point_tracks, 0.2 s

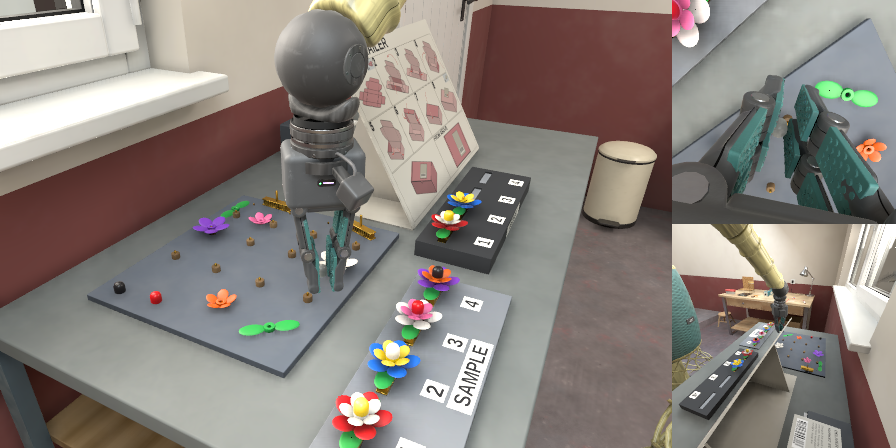R -15 50 592, -1 88 47, -98 8 -16, 13. Base. Camera 404, 1 -88 -48
0: (321.3, 168.8, 0.536)
1: (336.0, 265.1, 0.595)
2: (307.7, 267.8, 0.590)
base: (0.000, 0.000, 0.000)

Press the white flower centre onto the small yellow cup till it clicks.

0: (333.3, 143.3, 0.535)
1: (341.7, 242.7, 0.593)
2: (324.2, 244.2, 0.590)
